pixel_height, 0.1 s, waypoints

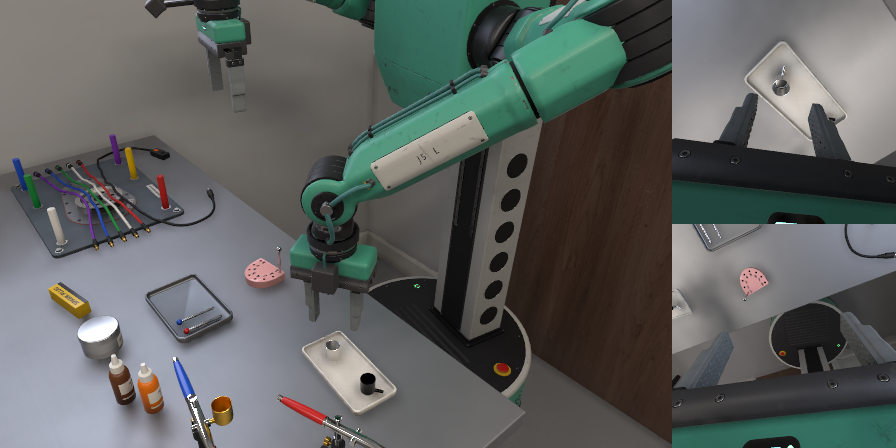R -182 290 877, 0 100 0, -46 0 89, 110. L -4 531 597, 1 100 0, 95 -1 -33, 52. Camera 620, 0 53 85, 100 0 0

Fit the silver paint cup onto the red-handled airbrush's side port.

R226092330500500500500 L333325069499504501497
